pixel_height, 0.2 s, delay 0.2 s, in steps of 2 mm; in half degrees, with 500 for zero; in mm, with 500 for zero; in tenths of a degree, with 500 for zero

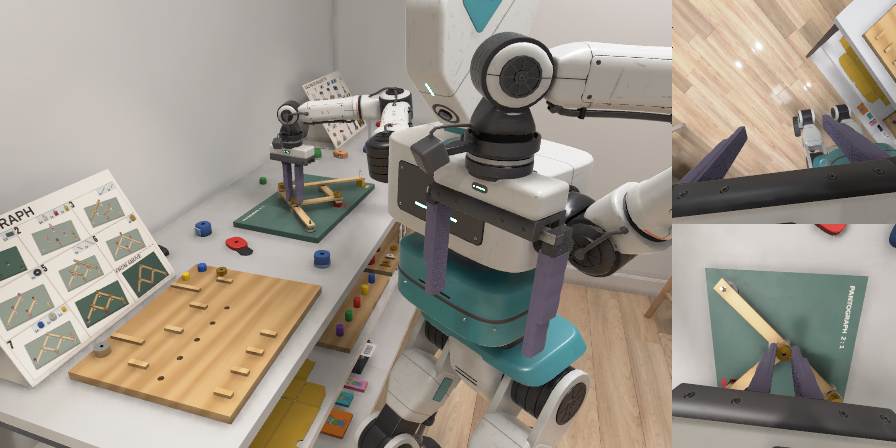R -136 595 1445, 0 100 0, -86 0 50, 25. L 155 335 477, 0 100 0, -57 0 82, 128. Base. Camera 1442, -1 43 90, 100 2 0

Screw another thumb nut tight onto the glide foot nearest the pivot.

R294197423500602500476 L479309553 B500500500
